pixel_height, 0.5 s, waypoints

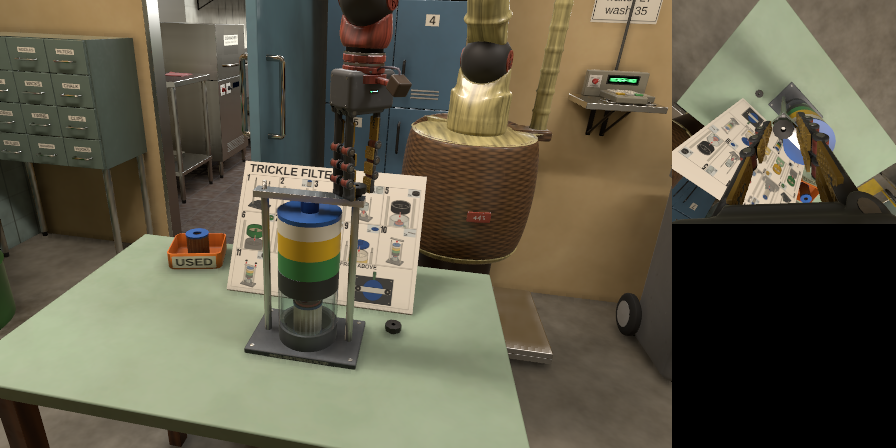R 43 242 735, 0 100 0, -78 0 -62, 40. Camera 572, 1 40 92, 100 -4 0

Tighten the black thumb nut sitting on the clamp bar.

R355181329501382499500
